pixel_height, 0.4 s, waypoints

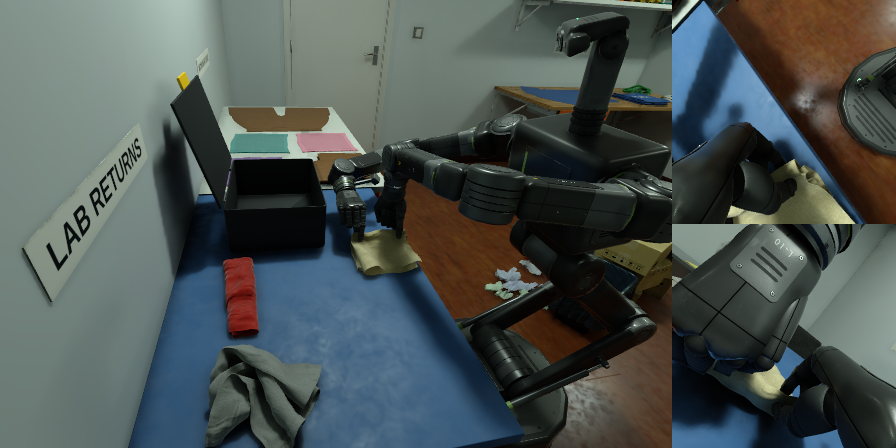R 92 537 786, 12 83 -54, 15 -56 -82, 0, tips 15 39 124, 16 55 124, 7 45 63, -10 43 56, -22 42 51. L 201 535 806, 13 82 -57, 15 -58 -80, 0, tips 16 -39 123, 16 -55 124, 6 -45 63, -10 -43 56, -22 -41 51. Base. Camera 577, 3 53 84, 100 -5 0

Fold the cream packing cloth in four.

R356237025497500499500t501514495i502487495m500500500r500500500l501499501 L393234027497500500500t501486495i502512495m500500501r500500500l500500500 B500500500
